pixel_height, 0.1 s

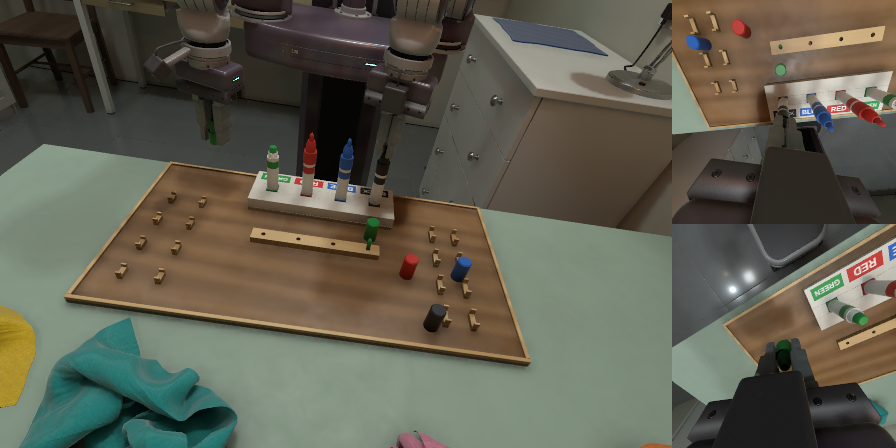R -170 335 590, 0 100 0, 92 0 -39, 21. L 123 305 553, 0 100 -1, -93 0 37, 6. Base. Camera 465, 8 66 75, 99 -12 0

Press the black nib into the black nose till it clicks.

R214133130500500500479 L387144165500500500494 B500500500
